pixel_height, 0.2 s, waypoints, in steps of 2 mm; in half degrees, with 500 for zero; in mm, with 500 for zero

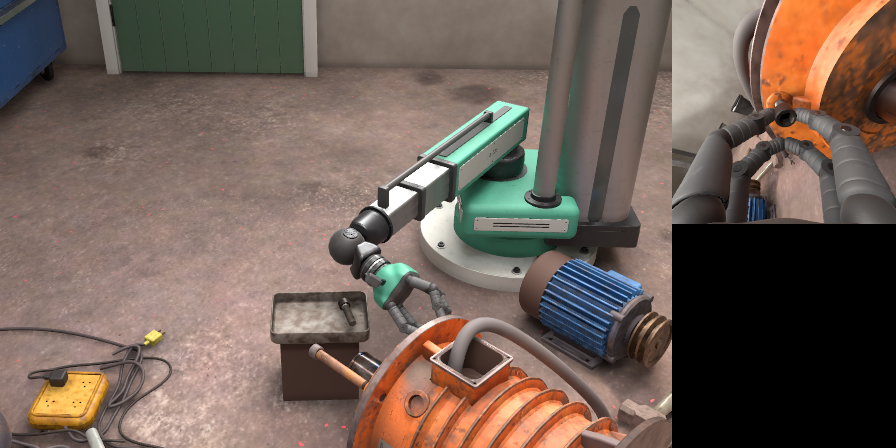R 180 900 1154, 67 24 -70, -57 77 -28, 17, tips 19 -15 146, 18 18 148, -18 5 143, -18 -5 143. Camera 1184, 0 51 86, 100 1 0

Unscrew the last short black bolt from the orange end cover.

R436325140487496516487t500502499i500495498m500497499r500503499
